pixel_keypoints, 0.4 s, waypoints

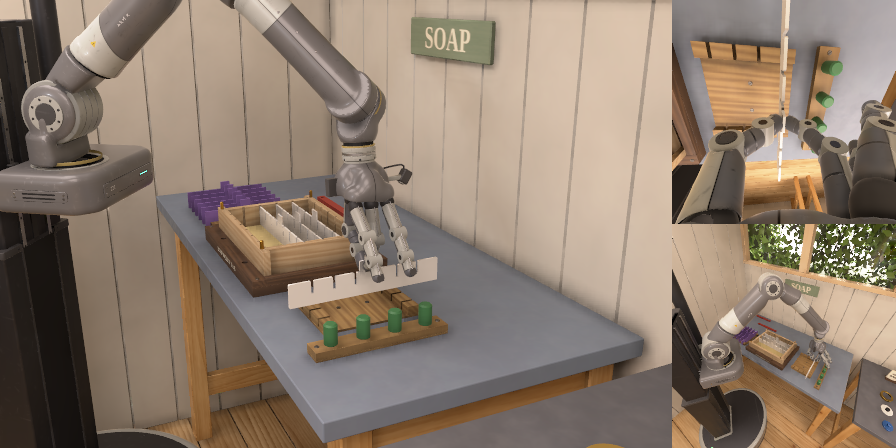R 52 61 1271, 7 98 21, 41 17 -90, 0, tips 0 -13 175, 30 107 171, 0 9 178, -30 108 169. Base. Camera 575, -2 -95 -31

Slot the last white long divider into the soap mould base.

R501386523503483523510484525t500513494i500496502m500480490r500489506 B500500499
